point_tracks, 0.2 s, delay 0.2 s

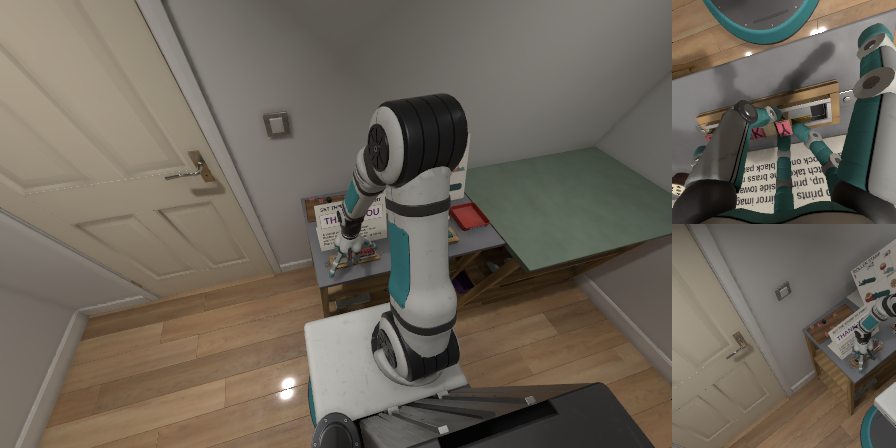R 51 123 883, 2 62 79, -57 -64 52, 21, tips 0 -19 146, 105 -34 135, 11 15 146, -11 15 146, -106 -34 135. Base. Camera 818, 0 -60 -80
0: (348.7, 237.1, 0.789)
1: (351.1, 258.1, 0.873)
2: (344.8, 250.6, 0.894)
3: (0.000, -0.019, 0.146)
4: (0.105, -0.034, 0.135)
5: (0.011, 0.015, 0.146)
6: (-0.011, 0.015, 0.146)
7: (-0.106, -0.034, 0.135)
base: (0.000, 0.000, 0.000)

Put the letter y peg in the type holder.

0: (349.4, 237.7, 0.793)
1: (351.4, 258.2, 0.878)
2: (345.7, 251.4, 0.897)
3: (0.000, -0.017, 0.146)
6: (-0.009, 0.013, 0.146)
